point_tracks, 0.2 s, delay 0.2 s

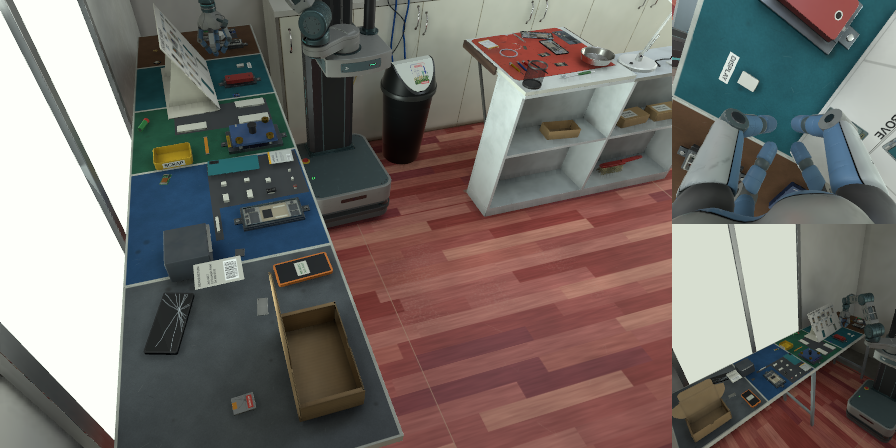R -505 -739 1927, 1 70 71, -100 6 -5, 34, tips 0 -26 157, 26 0 158, 0 27 157, -27 0 157. Base. Camera 933, 0 -70 -71
0: (209.9, 19.3, 1.842)
1: (222.1, 48.0, 1.928)
2: (209.1, 48.5, 1.926)
3: (0.000, -0.026, 0.157)
4: (0.026, 0.000, 0.158)
5: (0.000, 0.027, 0.157)
6: (-0.027, 0.000, 0.157)
base: (0.000, 0.000, 0.000)

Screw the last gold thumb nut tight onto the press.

0: (201.4, 9.2, 1.918)
1: (213.3, 36.2, 2.013)
2: (201.1, 38.7, 1.995)
3: (0.000, -0.027, 0.157)
4: (0.027, 0.000, 0.158)
5: (0.000, 0.027, 0.158)
6: (-0.027, 0.000, 0.158)
